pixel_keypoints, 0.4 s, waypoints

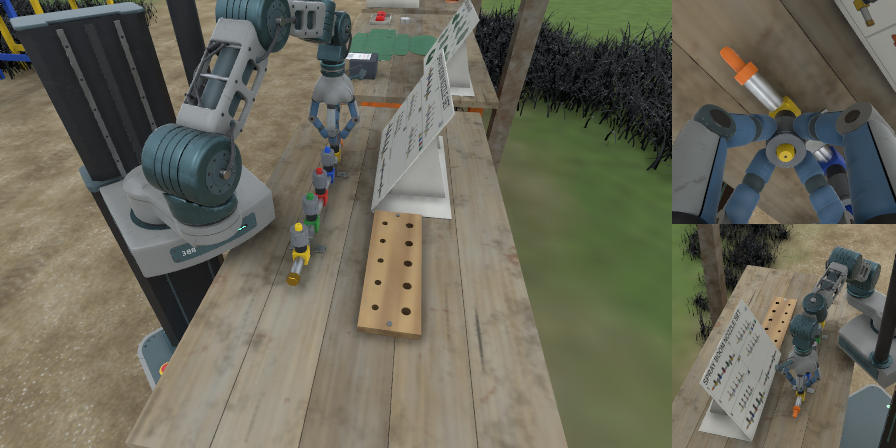R -5 -249 1041, 2 76 65, -11 65 -76, 28, tips 0 -22 158, 24 0 157, 0 24 157, -22 0 157. Base. Camera 588, -2 -76 -65

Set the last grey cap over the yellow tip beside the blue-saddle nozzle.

R497298500499356503496371497t500498500i502500500m500502500r498500500 B500500500
